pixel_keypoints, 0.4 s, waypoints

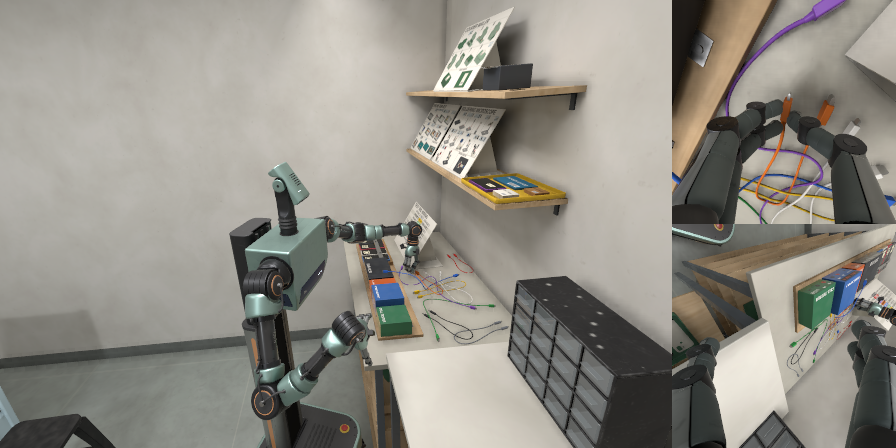R 104 378 1154, 30 40 86, -4 -90 43, 126, tips 0 -75 146, 12 74 147, -12 74 147. L 408 250 1900, 0 96 29, 81 -17 56, 2, tips 0 11 145, 12 -8 147, -12 -8 146. Base. Camera 1800, -8 -93 -35

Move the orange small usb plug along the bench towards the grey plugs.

R522662501 L575535497574566494573568496t500489495i500510496m500508496 B500500500
